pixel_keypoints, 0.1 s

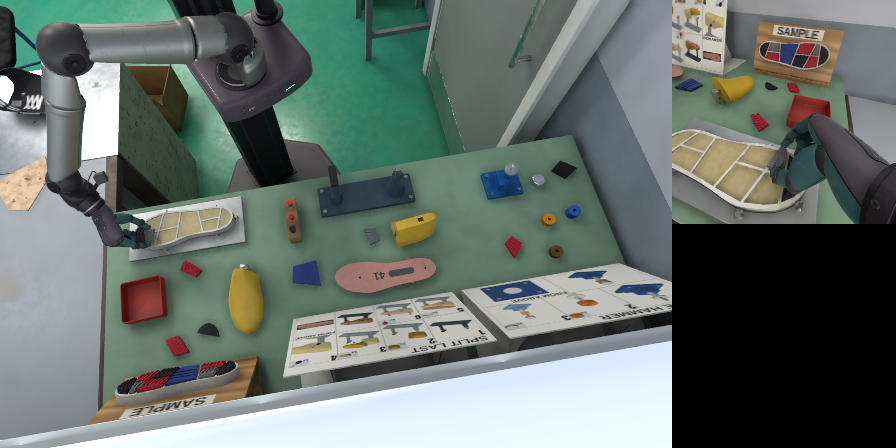R -515 32 1180, 58 20 79, 17 92 -36, 20, tips 15 22 124, 15 70 125, 6 44 66, -10 41 59, -21 40 54. Base. Camera 1999, -6 -35 -93

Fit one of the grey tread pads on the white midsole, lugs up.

R268504503311511501311523505t500504499i500495499m500500500r500501500l500500500 B500500500
